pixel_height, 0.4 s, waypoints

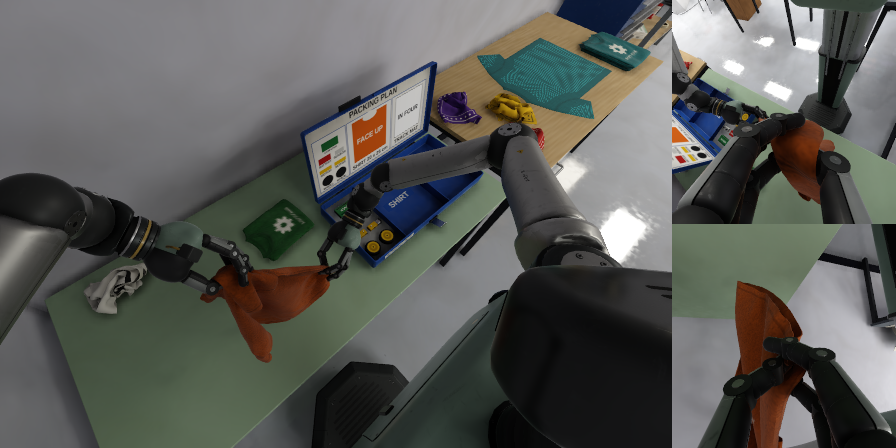R -7 778 323, -45 52 -72, 86 3 -52, 0, tips 0 1 143, 23 -12 140, 0 17 150, -23 -8 141. L -155 497 202, 69 72 -1, -33 30 -90, 0, tips 0 0 141, 23 12 140, 0 -11 151, -23 11 140. Base. Camera 1053, 2 85 52, 100 -3 0

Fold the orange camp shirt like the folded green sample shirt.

R329264296511507496500t500520486i500500500m500475490r500499500 L232279549501483502500t500486491i500501500m500525489r500501499 B500500500
